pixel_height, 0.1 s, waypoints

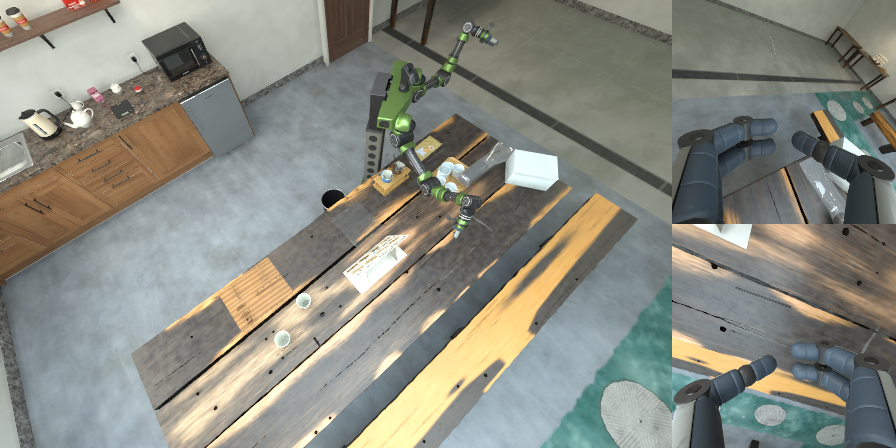R 600 1512 707, 1 100 1, 40 -1 92, 14, tips 0 -16 129, 12 15 131, -12 15 131. L 1060 1251 2043, 86 51 -4, 18 -37 -91, 14, tips 0 16 129, 12 -15 131, -12 -15 131. Base. Camera 1850, -6 89 46, 100 6 0

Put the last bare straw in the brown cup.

R451234291499500500499t500499500i500500500m500500500 L495043600500500500501t500501500i500500500m500499500 B500499501
